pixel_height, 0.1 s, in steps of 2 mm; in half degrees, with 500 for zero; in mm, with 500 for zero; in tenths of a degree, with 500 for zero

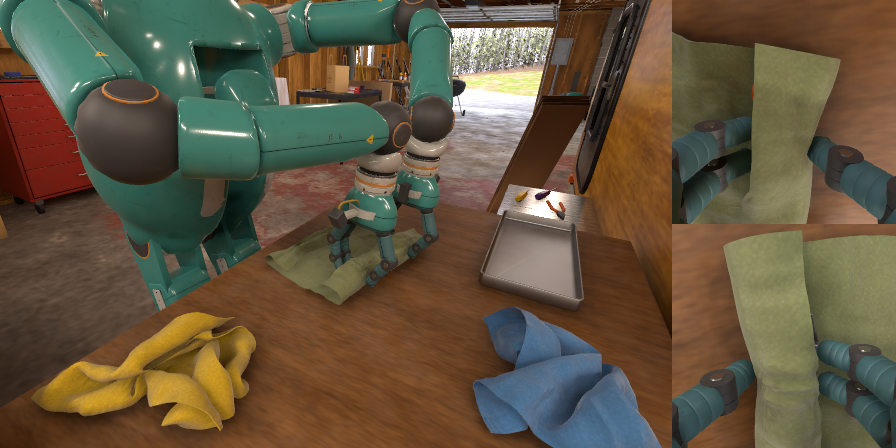R 48 314 512, -9 99 5, -74 -10 66, 39, tips 0 -27 145, 12 29 147, -12 29 147. L 135 313 604, -8 100 5, 74 9 -67, 31, tips 0 23 144, 12 -25 146, -12 -25 146. Base. Camera 1138, 1 41 91, 100 -3 0

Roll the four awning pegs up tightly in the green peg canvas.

R356269412501500501488t500506498i500493499m500493499 L400244412500500501496t500501500i500501500m500502500
